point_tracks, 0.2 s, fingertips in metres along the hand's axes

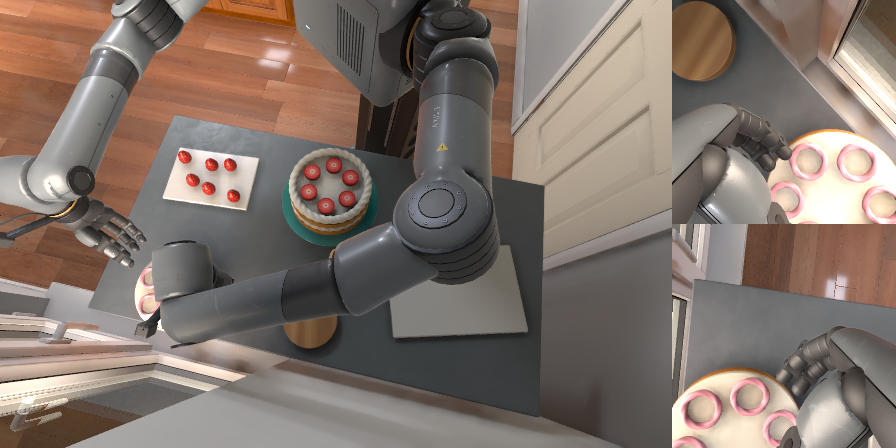R -418 62 677, 53 70 47, -48 -21 85, 64, tips 17 6 124, 27 87 124, 6 87 124, -16 87 121. L -282 126 653, -71 2 70, -64 -43 -64, 64, tips 17 -6 124, 27 -87 125, 6 -87 124, -16 -87 121. Base. Camera 1614, 0 -33 -95
0: (72.4, 210.6, 0.621)
1: (125.1, 260.1, 0.641)
2: (127.1, 248.2, 0.713)
3 thumb: (0.017, 0.006, 0.124)
4 index: (0.027, 0.087, 0.124)
5 middle: (0.006, 0.087, 0.124)
6 ring: (-0.016, 0.087, 0.121)
10: (218.2, 296.6, 0.569)
11: (168.3, 281.3, 0.626)
12: (208.2, 294.8, 0.680)
13 thumb: (0.017, -0.006, 0.124)
14 index: (0.027, -0.087, 0.125)
15 middle: (0.006, -0.087, 0.124)
16 ring: (-0.016, -0.087, 0.121)
base: (0.000, 0.000, 0.000)

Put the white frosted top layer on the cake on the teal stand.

0: (69.6, 212.0, 0.619)
1: (123.8, 260.5, 0.640)
2: (125.5, 248.9, 0.711)
4 index: (0.028, 0.087, 0.124)
6 ring: (-0.017, 0.087, 0.121)
10: (226.0, 284.6, 0.576)
11: (172.7, 279.1, 0.628)
12: (213.6, 288.9, 0.685)
15 middle: (0.006, -0.088, 0.124)
16 ring: (-0.017, -0.088, 0.121)
